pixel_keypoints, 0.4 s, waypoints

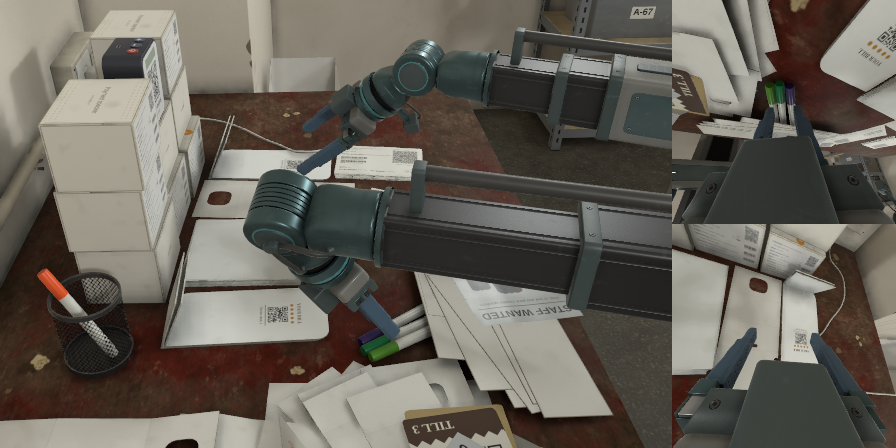R -45 -126 1115, -68 39 61, 7 -80 59, 80. L 54 118 841, 45 54 71, -57 -44 69, 27. Camera 621, 0 -82 -58

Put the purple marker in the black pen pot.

R523328500 L506565516536642502560668499
